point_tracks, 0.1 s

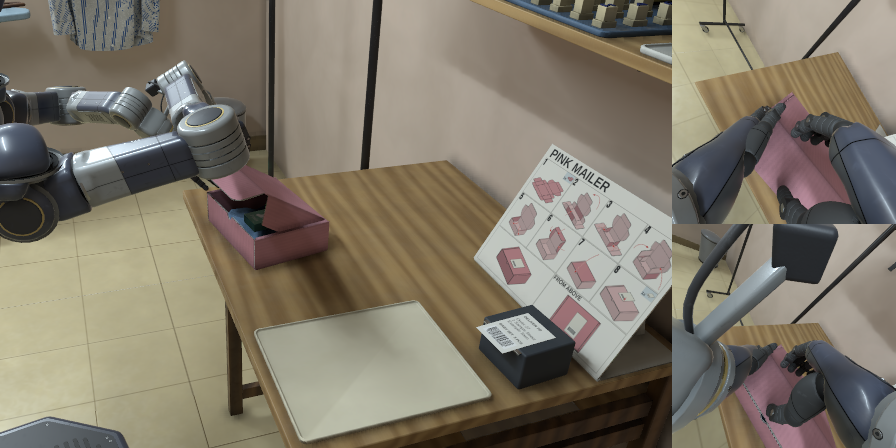R -252 -144 1519, -2 85 53, 51 -45 73, 59, tips 15 10 124, 21 83 125, 4 84 125, -12 84 122, -28 86 109. L -246 -110 1535, 76 63 -13, -10 -8 -99, 30, tips 57 -103 74, 26 -143 96, 4 -153 102, -18 -144 98, -40 -123 85. Base. Camera 1596, 5 -87 -49
0: (215.0, 104.7, 1.455)
1: (207.3, 163.5, 1.490)
2: (230.3, 149.8, 1.547)
3: (0.015, 0.010, 0.124)
4: (0.021, 0.083, 0.125)
5: (0.004, 0.084, 0.125)
6: (-0.012, 0.084, 0.122)
7: (-0.028, 0.086, 0.109)
10: (182.5, 139.0, 1.550)
11: (219.7, 171.1, 1.510)
12: (225.7, 174.6, 1.560)
13: (0.057, -0.103, 0.074)
14: (0.026, -0.143, 0.096)
15: (0.004, -0.153, 0.102)
16: (-0.018, -0.144, 0.098)
17: (-0.040, -0.123, 0.085)
base: (0.000, 0.000, 0.000)

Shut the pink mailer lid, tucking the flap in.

0: (220.0, 105.0, 1.467)
1: (209.4, 163.6, 1.493)
2: (232.5, 152.3, 1.554)
4: (0.021, 0.084, 0.125)
10: (182.5, 138.9, 1.552)
11: (219.7, 171.0, 1.513)
12: (225.4, 174.4, 1.560)
13: (0.050, -0.105, 0.075)
14: (0.027, -0.143, 0.097)
16: (-0.018, -0.145, 0.097)
